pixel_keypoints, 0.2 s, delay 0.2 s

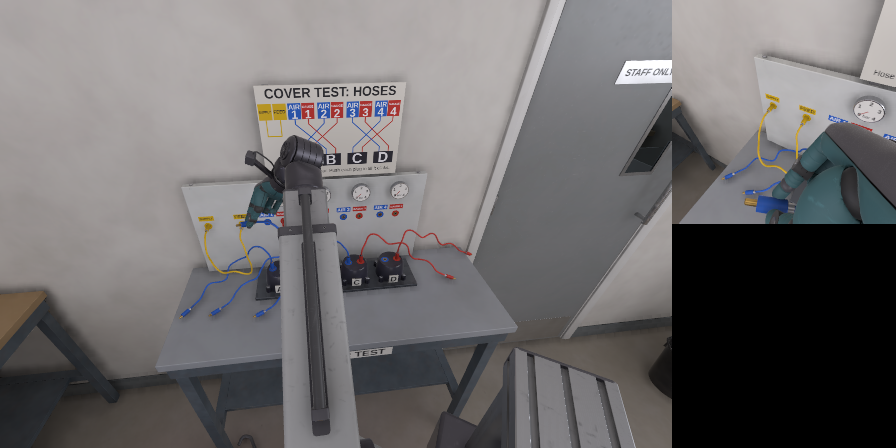R -211 -9 729, -48 86 17, -30 -34 89, 0, tips 13 36 122, 17 57 121, 7 32 70, -7 29 63, -17 29 68. Base. Head -64 35. Camera 1696, 0 -82 -58

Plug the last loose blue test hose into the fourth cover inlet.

R448407477425477474425472483t506527487i503477490m500500501r499500500l502501500
